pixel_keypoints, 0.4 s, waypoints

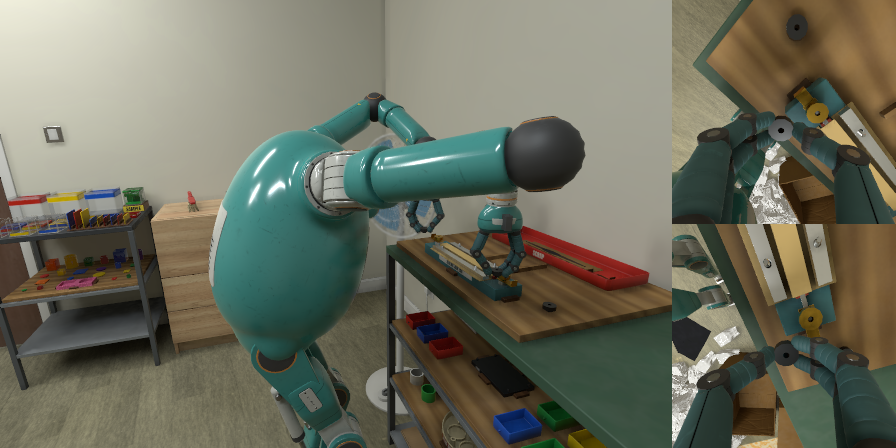R 352 99 832, 4 96 28, 100 -3 -4, 16, tips 0 -17 145, 12 16 146, -12 17 146. L 271 10 1151, 4 96 28, 86 11 -50, 16, tips 0 16 145, 12 -17 146, -12 -17 147. Base. Camera 1280, -4 -96 -28

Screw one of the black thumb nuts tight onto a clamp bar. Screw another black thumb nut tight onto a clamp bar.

R643478595635550594644550591t500515494i500488495m500488496 L604455434607516444600517427t500484493i500513495m500514495
